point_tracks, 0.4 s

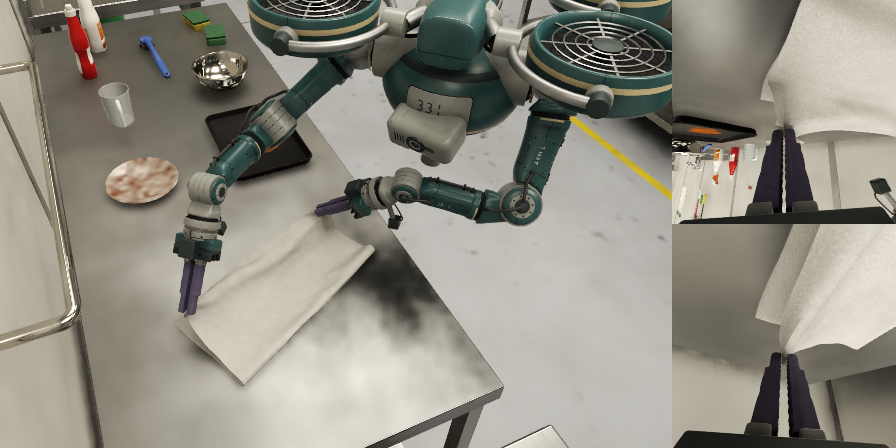R -283 158 1124, -19 98 9, 93 21 -31, 7. L -32 -32 1326, -77 20 61, -30 73 -62, 3. Camera 977, 1 -71 -70
0: (197.2, 244.6, 1.114)
1: (180.8, 304.2, 1.128)
2: (192.8, 307.7, 1.120)
10: (363.0, 196.8, 1.253)
11: (319.0, 212.4, 1.319)
12: (322.2, 205.3, 1.333)

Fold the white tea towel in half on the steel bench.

0: (198.3, 256.4, 1.150)
1: (179.1, 312.8, 1.165)
2: (190.2, 316.8, 1.159)
10: (352.9, 202.7, 1.288)
11: (312.6, 222.3, 1.356)
12: (316.3, 215.2, 1.372)
